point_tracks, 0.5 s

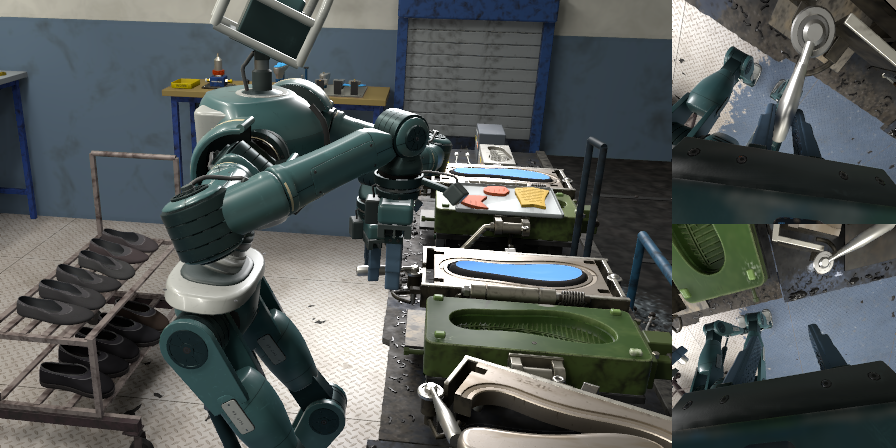R 85 70 1050, -2 94 35, -13 34 -93, 60. L 69 92 1380, -3 91 40, 18 40 -90, 21. Base. Camera 743, 2 -93 -36
0: (396.8, 193.2, 1.009)
1: (394.1, 259.8, 1.088)
2: (391.0, 281.6, 1.013)
10: (373.5, 213.4, 1.331)
11: (372.9, 275.0, 1.362)
12: (368.1, 265.3, 1.399)
base: (0.000, 0.000, 0.000)

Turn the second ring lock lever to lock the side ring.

0: (396.9, 194.8, 1.006)
1: (394.2, 261.2, 1.086)
2: (391.1, 283.4, 1.011)
10: (382.0, 220.2, 1.295)
11: (382.5, 281.4, 1.331)
12: (376.1, 277.4, 1.347)
